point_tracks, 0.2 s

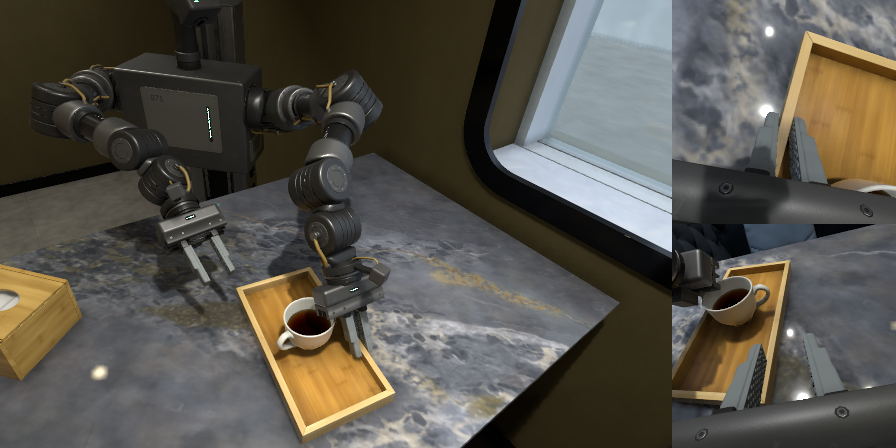R -209 85 733, 54 80 -26, -76 33 -56, 36. L 43 211 719, 23 97 10, -85 25 -47, 12. Camera 612, 7 -81 -59
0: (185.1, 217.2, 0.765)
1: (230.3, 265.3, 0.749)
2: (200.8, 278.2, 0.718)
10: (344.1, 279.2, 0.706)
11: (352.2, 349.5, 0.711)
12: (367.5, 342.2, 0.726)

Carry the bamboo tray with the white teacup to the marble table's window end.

0: (185.4, 217.6, 0.765)
1: (230.6, 265.8, 0.750)
2: (201.1, 278.6, 0.718)
10: (336.0, 275.0, 0.716)
11: (351.2, 341.3, 0.728)
12: (359.8, 335.9, 0.739)
